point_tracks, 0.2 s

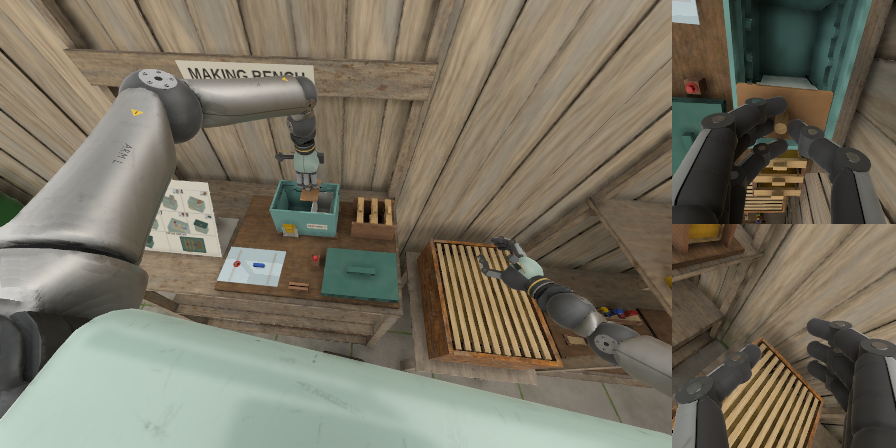R 482 87 695, -13 -44 89, 67 -70 -25, 43, tips 0 -31 145, 23 30 146, 0 30 146, -23 30 146. L -90 -142 786, 1 54 84, 10 -83 54, 11, tips 0 12 145, 23 -6 145, 0 -16 147, -23 -2 146. Base. Head 12 54. Camera 804, 0 -58 -81
0: (524.2, 276.2, 0.589)
1: (481.8, 257.7, 0.703)
2: (499.0, 244.0, 0.687)
3: (0.000, -0.031, 0.145)
4: (0.023, 0.030, 0.146)
5: (0.000, 0.030, 0.146)
6: (-0.023, 0.030, 0.146)
10: (305.5, 155.1, 0.685)
11: (310.2, 179.3, 0.794)
12: (308.7, 185.7, 0.778)
13: (0.000, 0.012, 0.145)
14: (0.023, -0.006, 0.145)
15: (0.000, -0.016, 0.147)
16: (-0.023, -0.002, 0.146)
base: (0.000, 0.000, 0.000)
head: (0.202, 0.946)

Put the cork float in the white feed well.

0: (524.2, 276.1, 0.589)
1: (481.7, 257.7, 0.704)
2: (499.0, 243.9, 0.687)
3: (0.000, -0.032, 0.145)
10: (314.0, 162.4, 0.721)
11: (317.0, 186.7, 0.825)
12: (316.3, 190.7, 0.813)
13: (0.000, 0.009, 0.143)
14: (0.023, -0.007, 0.145)
15: (0.000, -0.013, 0.146)
